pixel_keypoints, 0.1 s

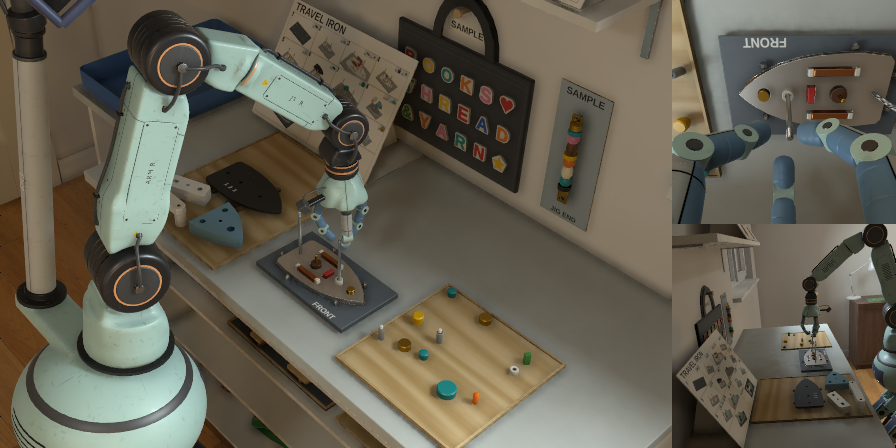R 11 23 1767, 1 78 62, -19 -61 77, 25, tips 0 -20 147, 17 10 147, -18 10 146. Base. Camera 1261, 0 -78 -62

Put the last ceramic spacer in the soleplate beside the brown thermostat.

R521435484521523485519504483t500500500i500500500m500500500
